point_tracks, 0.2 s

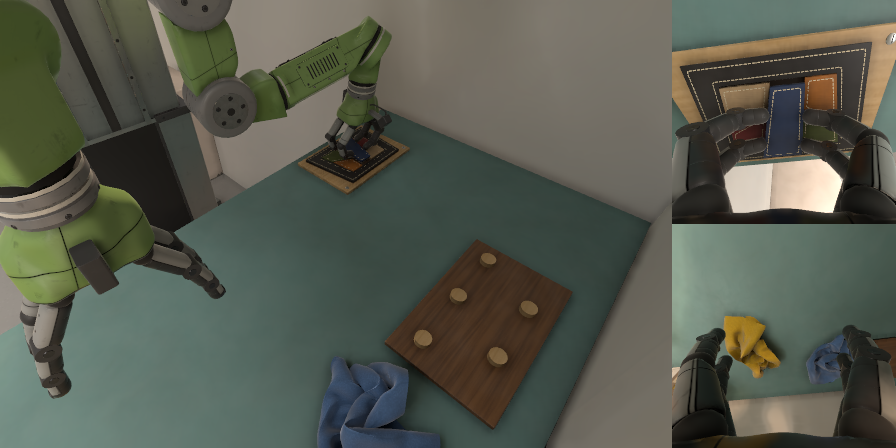R -191 90 362, 0 70 71, 75 -47 47, 126, tips 18 -74 147, 18 74 147, -18 74 147, -18 -74 147. L 42 -179 916, -8 66 75, -77 43 -46, 32, tips 19 25 130, 18 -23 130, -18 -27 130, -18 27 131. Base. Camera 546, 0 -70 -71
0: (73.9, 230.6, 0.277)
1: (50.8, 366.6, 0.328)
2: (204.7, 276.4, 0.396)
3: (0.018, -0.074, 0.147)
4: (0.018, 0.074, 0.147)
5: (-0.018, 0.074, 0.147)
6: (-0.018, -0.074, 0.147)
10: (358.5, 104.4, 0.826)
11: (344.2, 152.6, 0.904)
12: (360.4, 145.2, 0.928)
13: (0.019, 0.025, 0.130)
14: (0.018, -0.023, 0.130)
15: (-0.018, -0.027, 0.130)
16: (-0.018, 0.027, 0.131)
base: (0.000, 0.000, 0.000)

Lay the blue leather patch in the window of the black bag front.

0: (74.2, 230.5, 0.277)
1: (51.0, 366.6, 0.328)
2: (204.9, 276.4, 0.396)
10: (358.3, 105.6, 0.829)
11: (346.3, 152.7, 0.909)
12: (358.0, 147.5, 0.927)
13: (0.019, 0.023, 0.129)
14: (0.018, -0.017, 0.128)
15: (-0.018, -0.019, 0.127)
16: (-0.018, 0.018, 0.128)
